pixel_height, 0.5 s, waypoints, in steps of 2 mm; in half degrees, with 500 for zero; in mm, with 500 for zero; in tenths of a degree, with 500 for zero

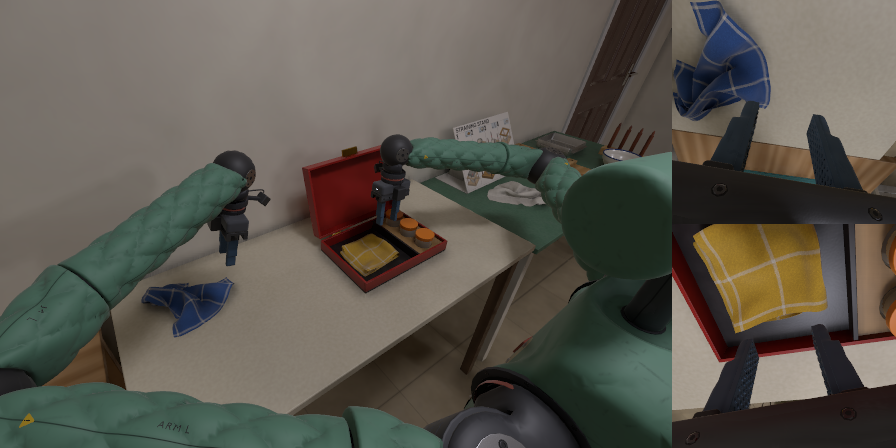R 158 573 835, -5 99 -13, 82 11 57, 46. L -253 518 601, -21 97 -13, 53 0 -85, 42. Base. Camera 1531, 0 58 81, 100 -1 0

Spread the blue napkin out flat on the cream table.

R385207509499499484555 L226254507500500500500 B500500500
